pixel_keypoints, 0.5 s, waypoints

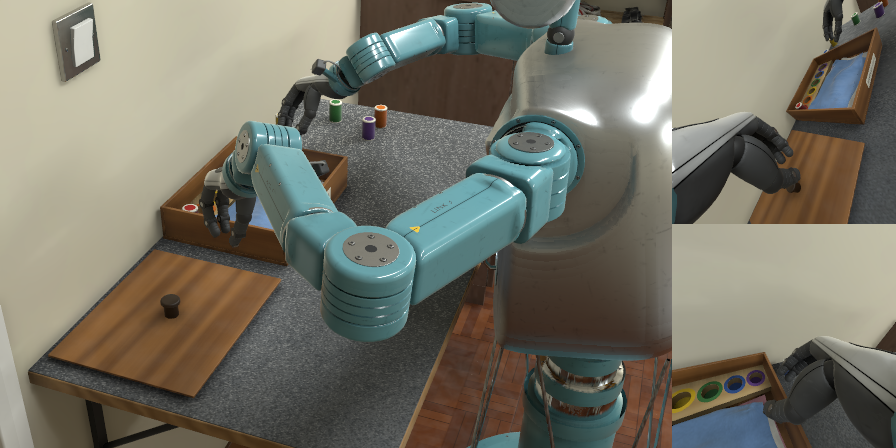R -86 -181 1669, -48 83 28, -40 -49 78, 42, tips 15 19 124, 21 75 125, 4 76 126. L -157 12 1289, -11 82 56, 60 50 -62, 18, tips 15 -31 124, 21 -64 125, 4 -64 125. Base. Camera 845, 1 -85 -53

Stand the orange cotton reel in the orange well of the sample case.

R543232579521320576507301577t500500500i500500500m500500500 L396405500400521499384500501t500501500i500500500 B500500500
